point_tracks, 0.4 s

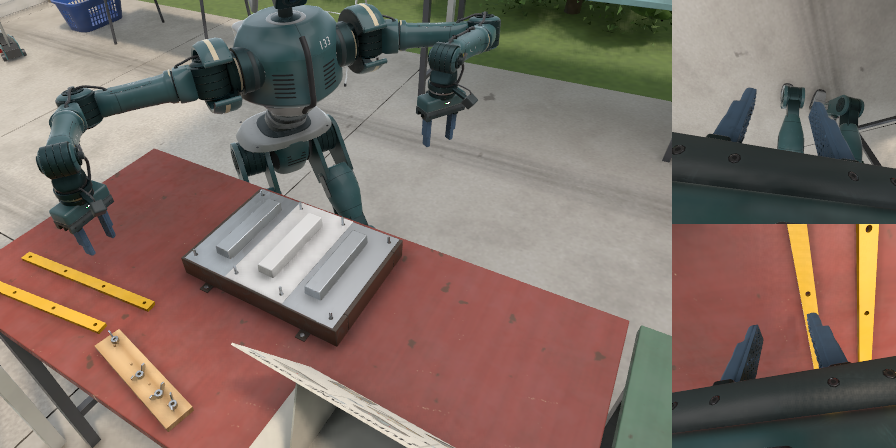R -509 36 1088, 5 75 66, -44 61 -65, 48. L 258 -219 1281, 5 75 66, -90 32 -29, 57. Base. Camera 842, -5 -75 -66
0: (76.8, 196.0, 1.009)
1: (110.2, 229.7, 1.111)
2: (86.5, 249.9, 1.066)
10: (440.9, 92.9, 1.202)
11: (423.9, 140.7, 1.270)
12: (449.6, 132.6, 1.292)
base: (0.000, 0.000, 0.000)

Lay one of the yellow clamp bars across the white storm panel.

0: (64.0, 226.6, 1.036)
1: (97.6, 256.7, 1.138)
2: (74.1, 277.5, 1.093)
10: (440.9, 92.9, 1.202)
11: (423.9, 140.7, 1.269)
12: (449.6, 132.5, 1.292)
